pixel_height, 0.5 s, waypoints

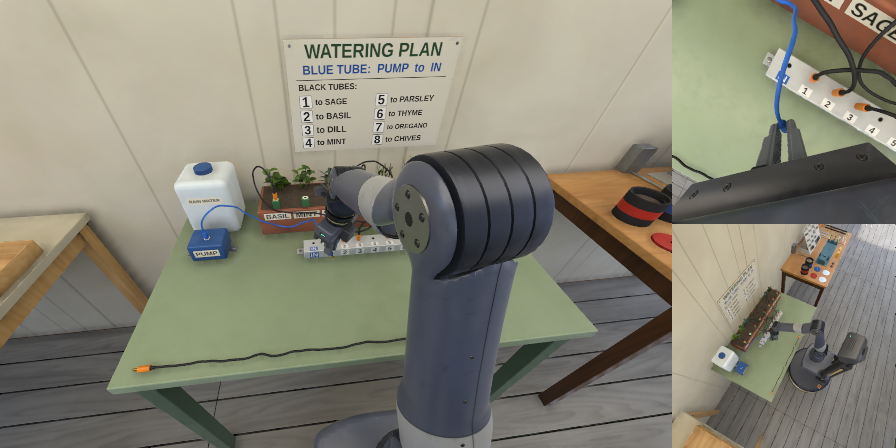R -14 515 490, -17 98 13, 60 0 80, 11. Base. Head -6 41. Camera 609, 0 66 75, 100 0 0

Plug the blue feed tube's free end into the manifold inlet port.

R319239088532510538489 B500500500
